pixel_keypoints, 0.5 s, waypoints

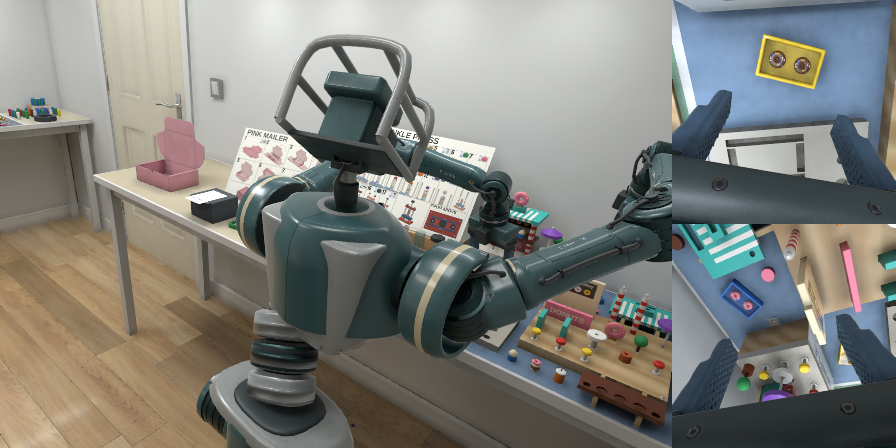R 630 42 993, -6 81 59, -74 36 -56, 84. L 384 98 1118, 10 87 48, 57 35 -74, 84. Base. Camera 600, 7 -92 -39

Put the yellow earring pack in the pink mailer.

R799459546798519523754518584 L655502505669576505636550505 B500500500
